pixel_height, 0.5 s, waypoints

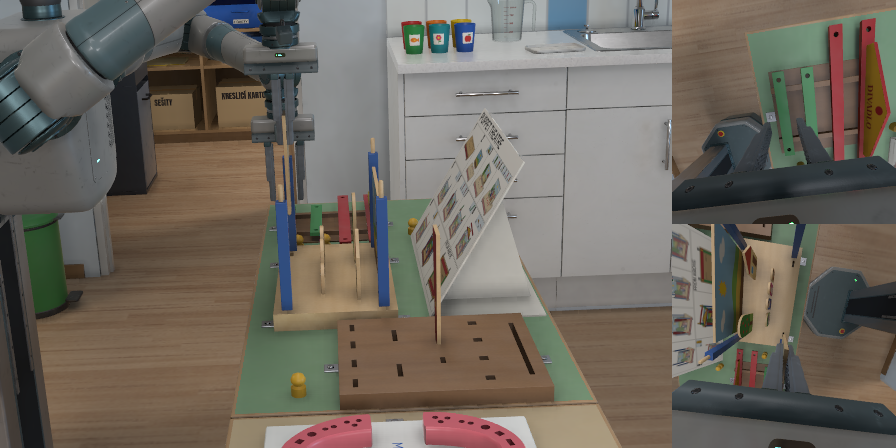R -108 420 1798, 0 100 0, -100 0 0, 5. L -128 606 2068, 0 100 0, 100 0 1, 46. Base. Camera 660, -1 31 95, 100 4 0

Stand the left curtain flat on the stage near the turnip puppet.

R286174166501499499495 L286193054 B500500500
